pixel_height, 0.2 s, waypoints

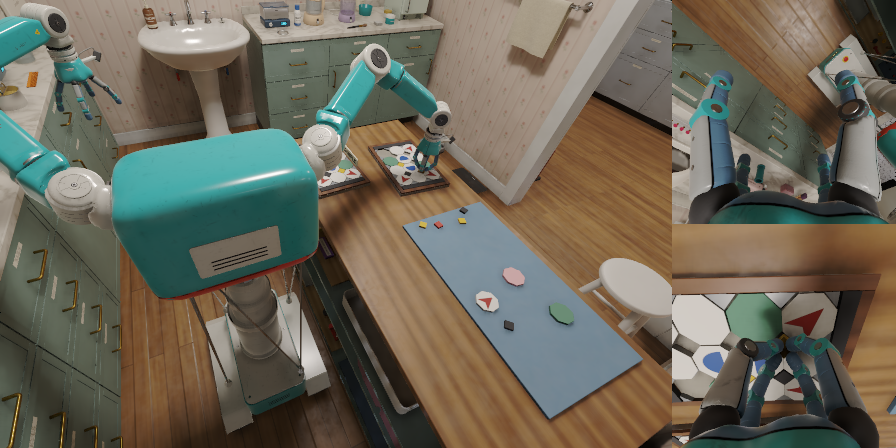R 376 727 980, 0 100 -1, -45 -1 -89, 9, tips 0 -10 122, 12 0 123, 0 13 122, -12 0 122. L -694 494 892, 0 100 0, 91 0 41, 126, tips 0 73 123, 73 0 123, 0 -73 123, -73 0 123. Base. Camera 768, 4 74 68, 100 -6 0

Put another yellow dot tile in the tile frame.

R422167036500500500491t500516490i477500484m500477484r522500485 L089103274 B500500500
